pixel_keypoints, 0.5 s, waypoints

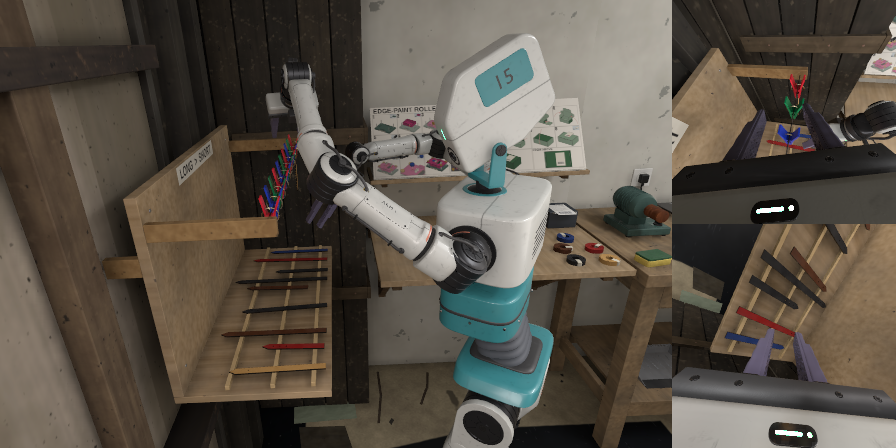R -68 -9 1401, -52 82 22, -77 -34 -54, 34. L -142 -269 1244, -19 30 94, 96 -15 25, 64. Base. Camera 1658, -5 -92 -39

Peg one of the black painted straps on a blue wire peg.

R494494481480535498476543482 L454327495464359495436364495 B500500500
